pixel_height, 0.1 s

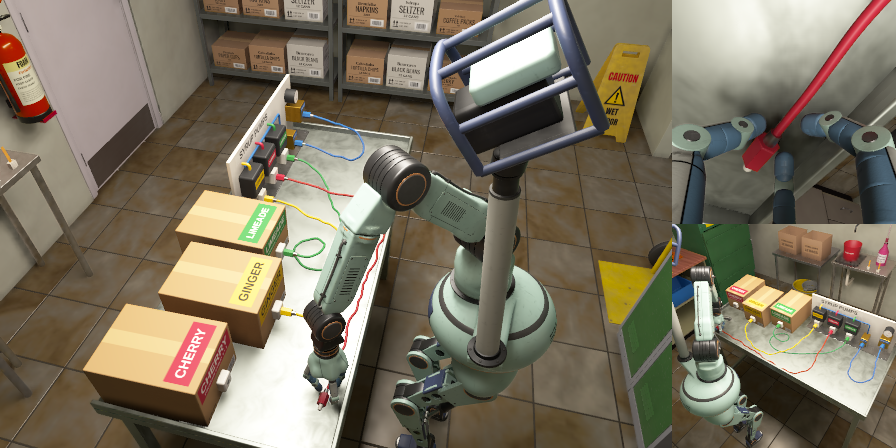R -20 1137 602, 3 99 -12, 97 -6 -24, 35, tips 0 -26 146, 21 12 146, -22 13 147. Base. Camera 1154, 0 69 72, 100 0 0

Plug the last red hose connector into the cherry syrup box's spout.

R329388017500500500491t500504500i496498500m504497500 B500500500
